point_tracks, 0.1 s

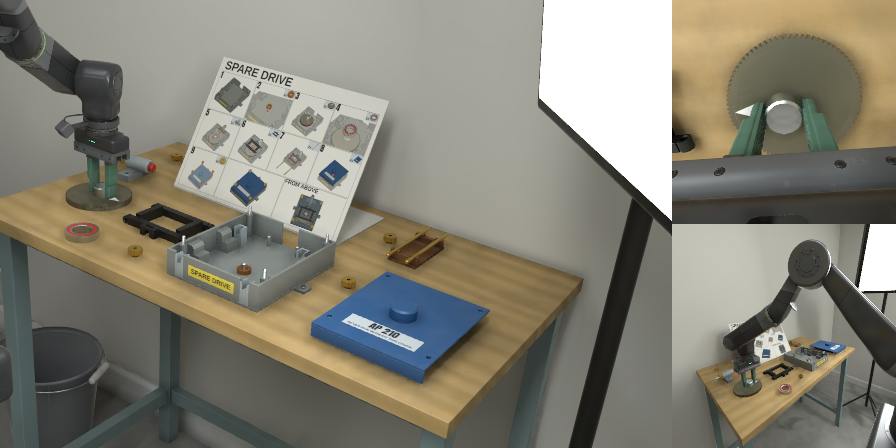R -476 -73 1748, -10 91 41, -83 -30 47, 35. Base. Camera 716, 9 -91 -41
0: (100.6, 131.3, 1.700)
1: (110.9, 191.0, 1.736)
2: (92.0, 183.6, 1.761)
base: (0.000, 0.000, 0.000)

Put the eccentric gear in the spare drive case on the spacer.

0: (101.1, 128.7, 1.698)
1: (105.3, 186.2, 1.742)
2: (98.2, 183.4, 1.751)
